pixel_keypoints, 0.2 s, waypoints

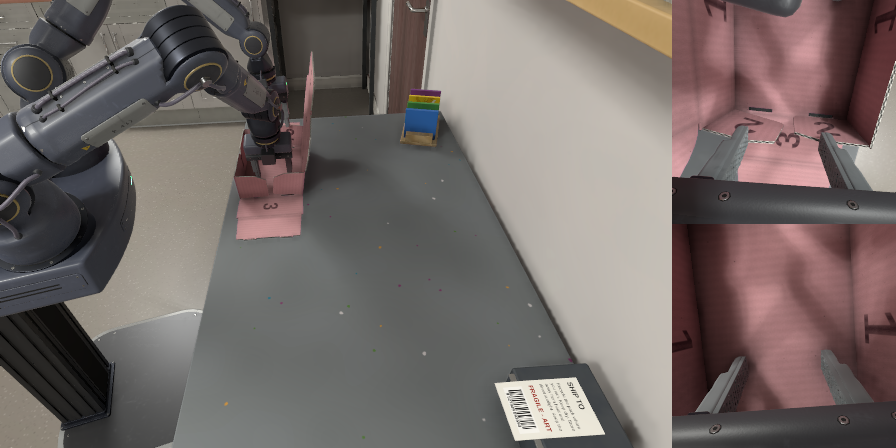R -161 -134 1082, 1 56 83, 100 -7 3, 70. L -174 -278 1148, 9 74 67, -99 11 1, 68. Base. Camera 629, -3 -75 -66

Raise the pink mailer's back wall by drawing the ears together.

R428357479421412481449408480 L430295510420359508454355509
